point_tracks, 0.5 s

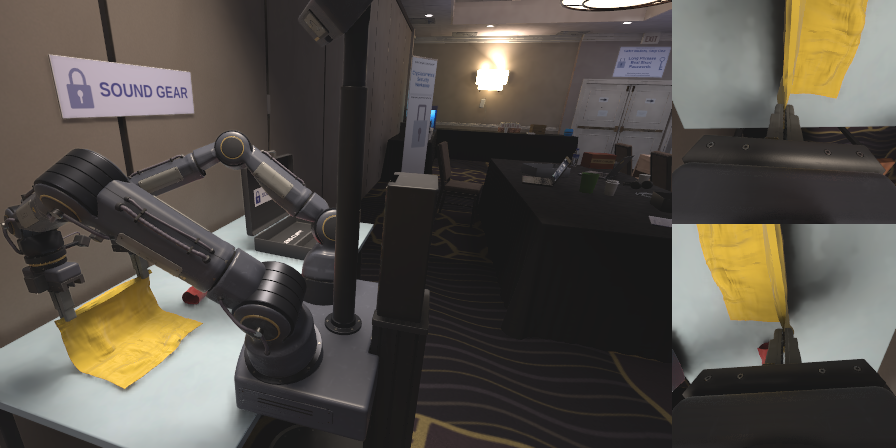R -538 138 972, 9 95 30, -95 -1 31, 2. L -600 202 781, 9 95 30, 95 1 -31, 3. Base. Camera 615, 4 -94 -33
0: (130.4, 232.2, 0.936)
1: (144.9, 273.0, 0.968)
2: (138.7, 272.5, 0.975)
10: (48.7, 264.5, 0.745)
11: (70.2, 313.9, 0.778)
12: (63.1, 313.0, 0.785)
base: (0.000, 0.000, 0.000)

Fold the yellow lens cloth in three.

0: (116.0, 244.5, 0.966)
1: (131.8, 283.6, 0.998)
2: (126.4, 283.4, 1.004)
10: (34.2, 278.8, 0.777)
11: (56.7, 325.8, 0.807)
12: (50.7, 325.3, 0.814)
